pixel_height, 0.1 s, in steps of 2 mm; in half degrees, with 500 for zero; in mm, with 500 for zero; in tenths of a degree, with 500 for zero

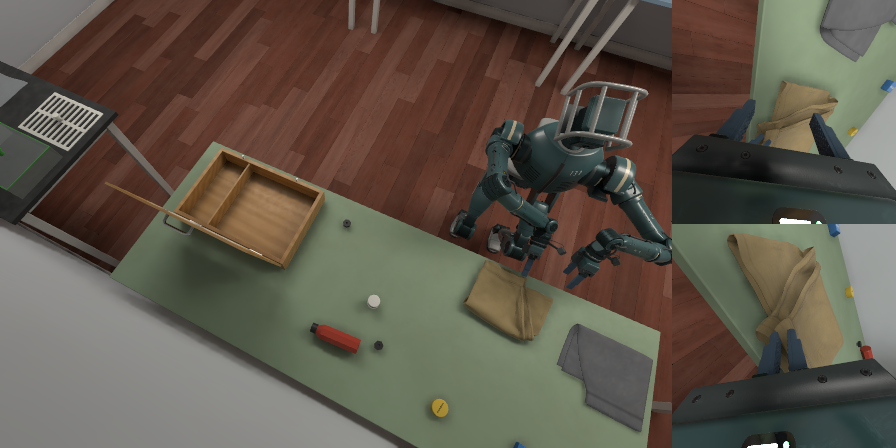R 745 1389 392, -31 55 -78, -47 -80 -38, 11. L 868 1318 350, -27 86 -43, -37 -50 -78, 77. Base. Camera 2235, -1 91 40, 100 1 0

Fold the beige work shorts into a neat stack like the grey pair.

R524272423500500500504 L568277459 B500500500
